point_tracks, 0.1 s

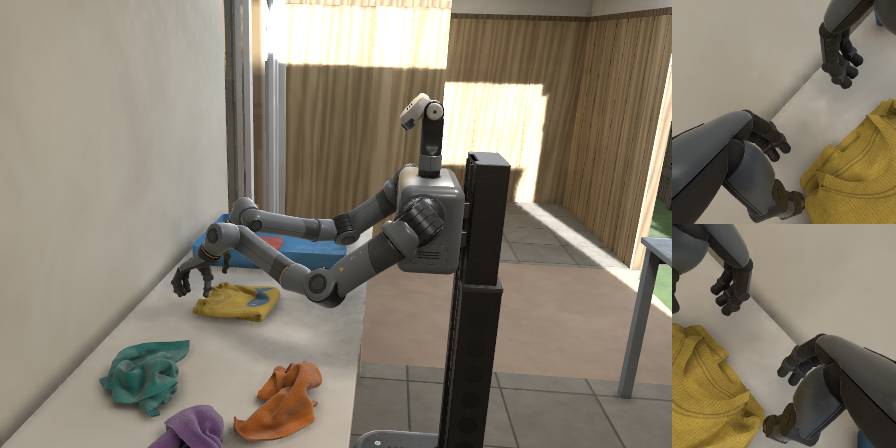R -397 148 1905, -3 95 30, -99 1 -14, 50, tips 17 13 123, 27 80 125, 6 80 125, -16 81 121. L -420 201 1753, -3 95 30, 94 12 -31, 50, tips 16 -13 123, 27 -80 125, 6 -80 125, -16 -80 121. Base. Camera 1605, 3 -95 -30
0: (211.8, 233.6, 1.870)
1: (223.9, 268.3, 1.910)
2: (201.9, 268.8, 1.900)
3: (0.017, 0.013, 0.123)
4: (0.027, 0.080, 0.125)
5: (0.006, 0.080, 0.125)
6: (-0.016, 0.081, 0.121)
10: (193.0, 252.4, 1.717)
11: (205.0, 291.9, 1.742)
12: (184.7, 288.2, 1.764)
13: (0.016, -0.013, 0.123)
14: (0.027, -0.080, 0.125)
15: (0.006, -0.080, 0.125)
16: (-0.016, -0.080, 0.121)
base: (0.000, 0.000, 0.000)

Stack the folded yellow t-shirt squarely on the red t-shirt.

0: (211.6, 234.4, 1.869)
1: (224.2, 269.0, 1.910)
2: (202.1, 269.7, 1.900)
6: (-0.016, 0.080, 0.121)
10: (193.0, 252.8, 1.718)
11: (205.5, 292.2, 1.742)
12: (184.9, 288.7, 1.764)
15: (0.006, -0.081, 0.125)
16: (-0.015, -0.080, 0.121)
